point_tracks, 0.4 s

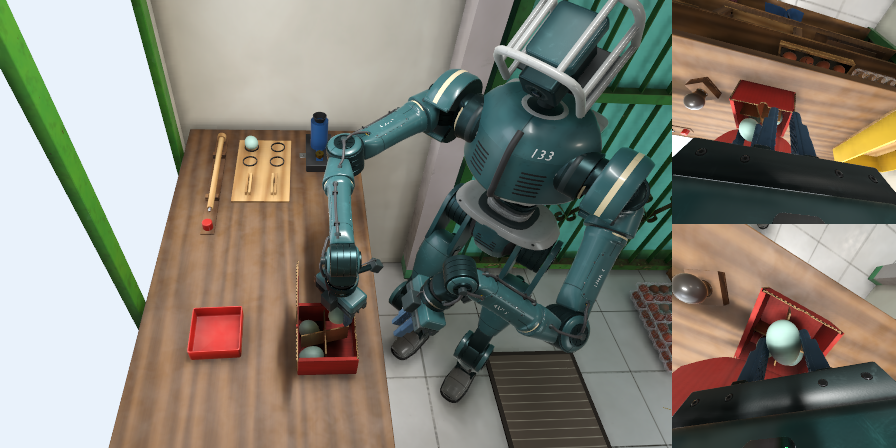R 8 203 1075, -3 64 77, 69 57 -45, 43. L 137 221 1020, -46 60 65, 5 75 -66, 18. Base. Camera 1878, 5 -67 -74
0: (340.4, 283.8, 0.982)
1: (329.1, 303.0, 1.089)
2: (348.2, 321.2, 1.061)
10: (431.5, 297.6, 0.942)
11: (399.6, 333.1, 1.008)
12: (397.2, 317.6, 1.033)
base: (0.000, 0.000, 0.000)

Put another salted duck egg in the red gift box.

0: (343.6, 300.5, 0.956)
1: (331.1, 320.4, 1.060)
2: (349.9, 339.1, 1.031)
10: (431.6, 297.5, 0.942)
11: (399.7, 333.1, 1.008)
12: (397.3, 317.5, 1.033)
